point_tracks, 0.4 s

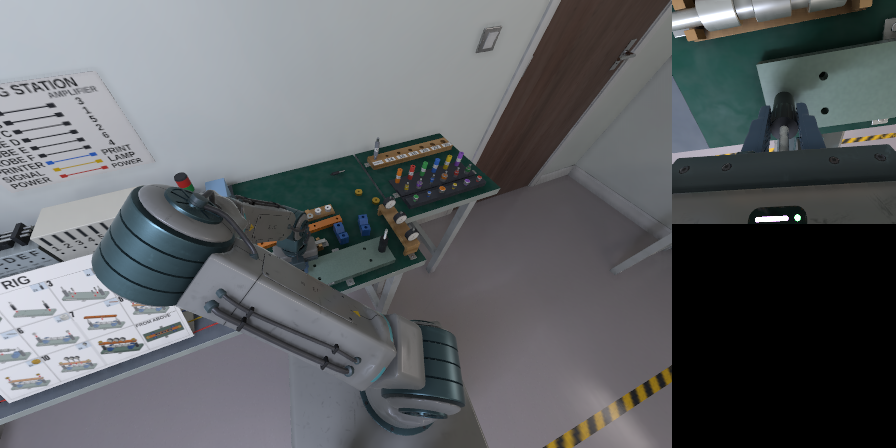R -108 136 788, 0 62 79, 95 -23 19, 26. Base. Head -9 52. Camera 770, 0 -62 -78
0: (293.8, 246.8, 0.694)
1: (290.9, 271.1, 0.783)
2: (306.2, 267.0, 0.792)
base: (0.000, 0.000, 0.000)
head: (-0.149, 0.900)

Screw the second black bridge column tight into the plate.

0: (294.5, 246.7, 0.693)
1: (296.0, 268.2, 0.788)
2: (302.6, 269.5, 0.786)
head: (-0.146, 0.900)
